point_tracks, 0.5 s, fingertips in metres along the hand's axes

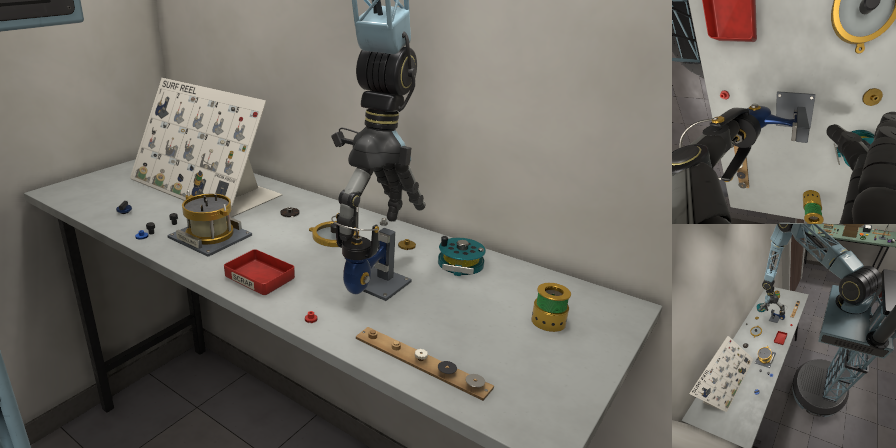R 67 -9 1108, -7 93 36, 63 -23 74, 121, tips 0 -74 175, 30 123 158, 0 70 178, -30 123 159. Base. Camera 619, 0 -90 -44
0: (376.8, 156.5, 1.065)
1: (347.6, 227.1, 1.055)
2: (391.5, 210.0, 1.160)
3 thumb: (0.000, -0.074, 0.175)
4 index: (0.030, 0.123, 0.158)
5 middle: (0.000, 0.070, 0.178)
6 ring: (-0.030, 0.123, 0.159)
base: (0.000, 0.000, 0.000)

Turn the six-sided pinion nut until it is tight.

0: (392.5, 156.5, 1.068)
1: (364.2, 226.7, 1.060)
2: (405.3, 209.9, 1.162)
3 thumb: (0.000, -0.070, 0.176)
4 index: (0.030, 0.125, 0.157)
6 ring: (-0.030, 0.126, 0.156)
